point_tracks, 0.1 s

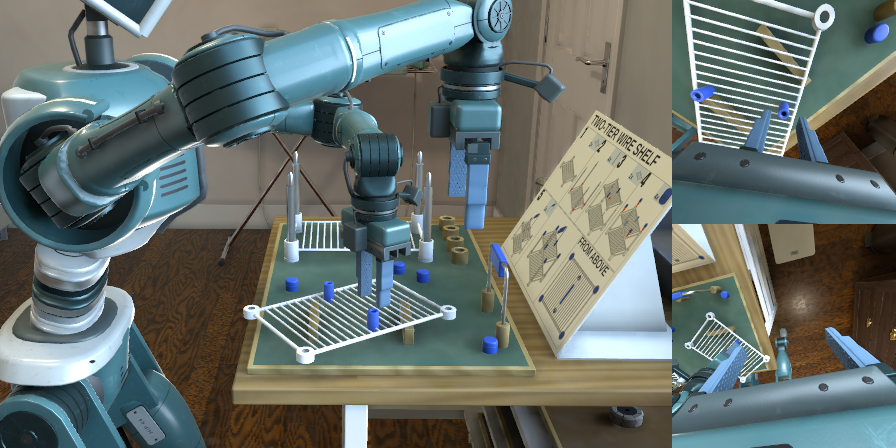R 148 -26 908, 0 95 32, 1 32 -95, 110. L 56 102 1168, 0 95 32, 54 27 -80, 36. Base. Camera 573, 0 -95 -32
0: (469.9, 95.6, 0.869)
1: (455.3, 184.4, 0.970)
2: (473.8, 218.2, 0.847)
10: (374.0, 214.7, 1.129)
11: (383.9, 298.6, 1.145)
12: (362.0, 285.6, 1.190)
base: (0.000, 0.000, 0.000)

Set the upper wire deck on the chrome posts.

0: (470.0, 95.8, 0.869)
1: (455.3, 184.5, 0.970)
2: (473.9, 218.3, 0.847)
10: (373.8, 218.6, 1.131)
11: (383.8, 302.3, 1.147)
12: (361.9, 289.3, 1.192)
